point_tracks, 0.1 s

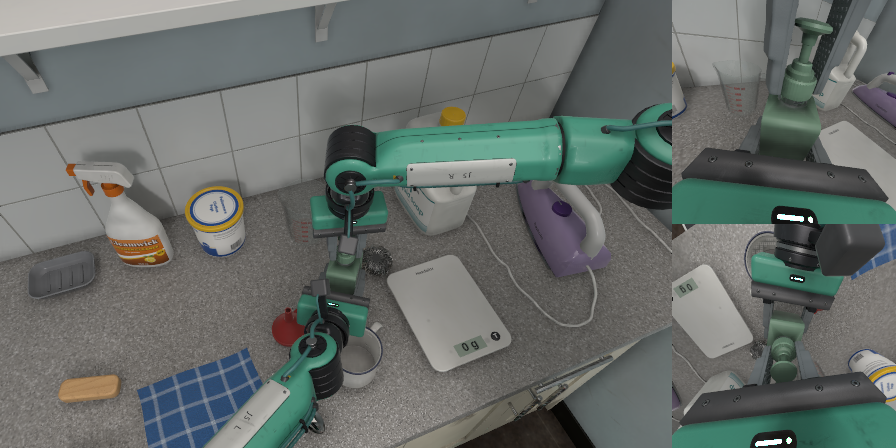R 16 45 760, -3 62 79, -99 9 -10, 33. L 15 91 818, 20 -54 82, 98 18 -13, 51. Camera 1717, 3 -63 -78
0: (347.9, 203.1, 0.665)
1: (359.9, 248.2, 0.762)
2: (328.9, 251.2, 0.757)
10: (329.2, 320.7, 0.719)
11: (362.7, 277.1, 0.813)
12: (324.5, 269.6, 0.822)

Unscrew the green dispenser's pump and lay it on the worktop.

0: (347.6, 203.2, 0.663)
1: (356.8, 249.0, 0.759)
2: (331.3, 251.4, 0.755)
10: (329.6, 319.8, 0.719)
11: (360.4, 276.2, 0.814)
12: (327.6, 269.7, 0.822)
